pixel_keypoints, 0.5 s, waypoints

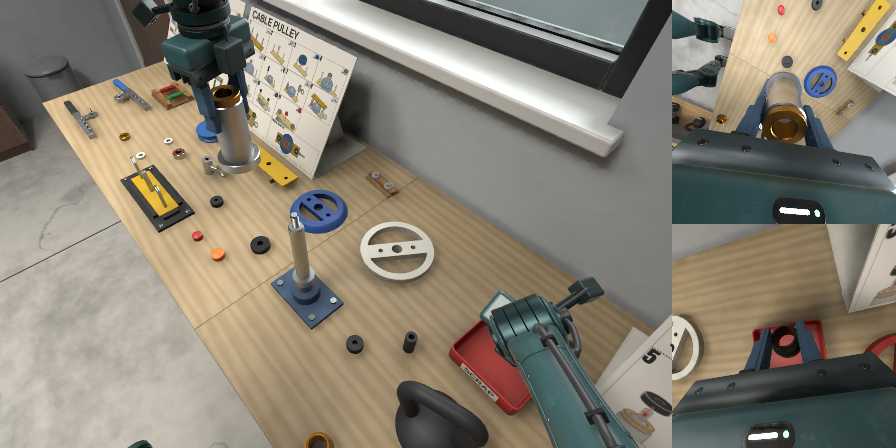R 289 166 586, 42 27 87, 66 56 -50, 33. L -160 -163 573, 2 67 75, 54 -63 55, 50. Base. Camera 654, -3 -66 -75

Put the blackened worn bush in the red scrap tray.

R668689561660672546684702555 L369205492404318488377346498 B500500500
